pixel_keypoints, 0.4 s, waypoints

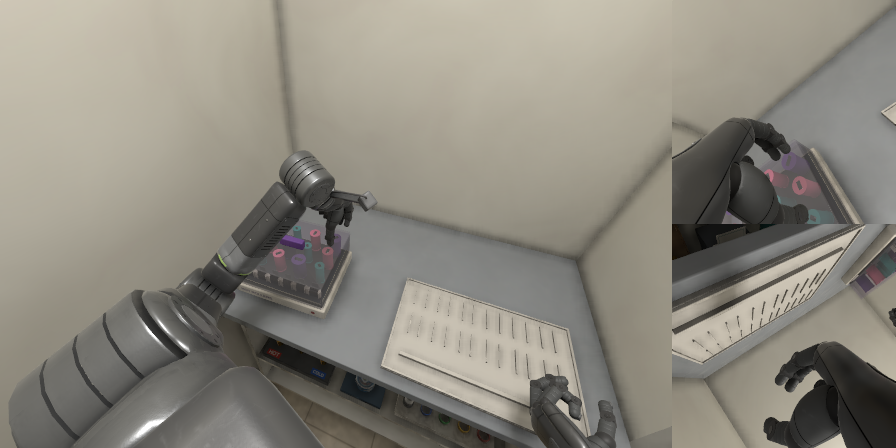R 388 274 443, 78 -41 48, -57 -15 81, 37, tips 15 20 124, 23 73 126, 7 73 125, -10 40 66, -21 39 60. L 3 15 654, -2 75 66, -40 60 -70, 60, tips 15 -9 124, 24 -84 125, 7 -84 125, -10 -41 66, -22 -39 59. Base. Head 44 41. Camera 658, 0 -76 -65

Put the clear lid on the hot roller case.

R711846500768777496719739504t500500500i500501500m500500500r500500500l500500499 L503444502493526498508492505t500500500i500500500m500500500r500500500l500500500 B500500500
